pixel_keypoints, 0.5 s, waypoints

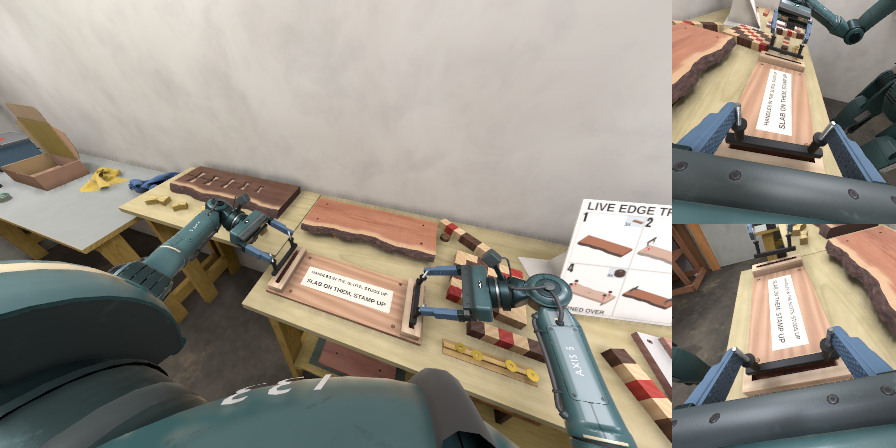R 216 155 527, -84 12 53, 35 -63 69, 100. L -162 58 634, 89 45 -9, -37 58 -72, 101. Base. Camera 576, 0 -75 -66

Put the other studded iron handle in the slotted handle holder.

R648602516587630521590571508 L409508506434557511454518501 B500500500
